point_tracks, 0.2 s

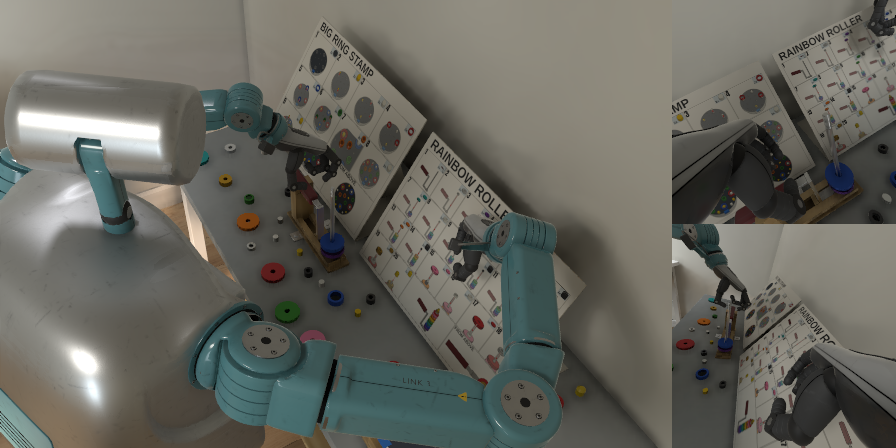R 201 66 1287, -32 63 71, 11 -72 69, 12, tips 17 28 106, 17 67 107, 6 43 74. L -40 -74 1500, 14 85 50, -88 34 -34, 20, tips 17 -22 107, 17 -71 108, 6 -44 74. Base. Camera 1975, 1 -69 -72
0: (487.6, 216.8, 1.202)
1: (454.7, 269.4, 1.276)
2: (454.7, 255.0, 1.298)
3: (0.017, 0.028, 0.106)
4: (0.017, 0.067, 0.107)
5: (0.006, 0.043, 0.074)
10: (304.6, 129.4, 1.440)
11: (305.3, 188.8, 1.494)
12: (323.4, 182.2, 1.507)
13: (0.017, -0.022, 0.107)
14: (0.017, -0.071, 0.108)
15: (0.006, -0.044, 0.074)
base: (0.000, 0.000, 0.000)

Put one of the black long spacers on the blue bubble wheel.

0: (487.7, 216.7, 1.202)
1: (454.8, 269.4, 1.276)
2: (454.8, 255.0, 1.298)
10: (292.9, 115.2, 1.477)
11: (294.5, 173.5, 1.530)
12: (311.1, 167.6, 1.543)
13: (0.017, -0.023, 0.107)
14: (0.017, -0.068, 0.107)
